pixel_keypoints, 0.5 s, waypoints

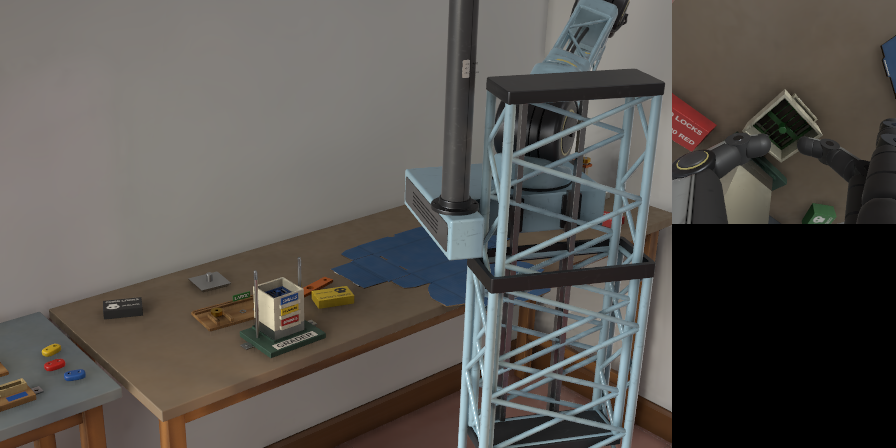R 609 -49 2842, 1 88 48, -100 0 1, 31, tips 0 -28 158, 30 122 160, 0 26 160, -30 122 160. Base. Camera 1078, 0 -93 -38

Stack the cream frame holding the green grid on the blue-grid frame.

R715388495727450487698444498t500481516i500502498m500516514r500502498 B500500500
